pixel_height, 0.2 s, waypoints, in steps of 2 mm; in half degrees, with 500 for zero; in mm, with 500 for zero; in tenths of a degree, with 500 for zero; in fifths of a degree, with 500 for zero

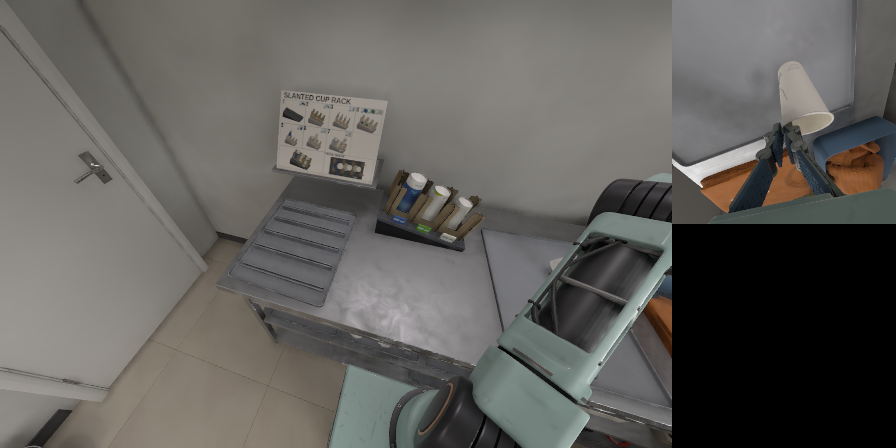R 801 568 352, 30 95 6, 28 -15 95, 5. Base. Head 17 47. Camera 1570, 0 73 68, 100 0 0

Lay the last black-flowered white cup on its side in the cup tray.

R605283494511512528495 B500500500
